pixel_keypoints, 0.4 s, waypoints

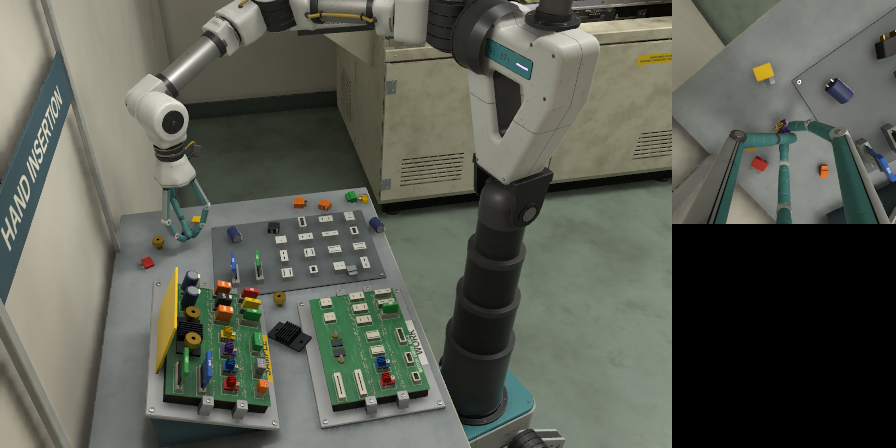R -333 21 1377, 1 79 61, 59 49 -64, 14, tips 0 15 189, 11 6 200, -11 6 200. Base. Camera 892, -1 -79 -61

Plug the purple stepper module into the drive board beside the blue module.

R336455516341517512347522520t500500500i491498498m509499498
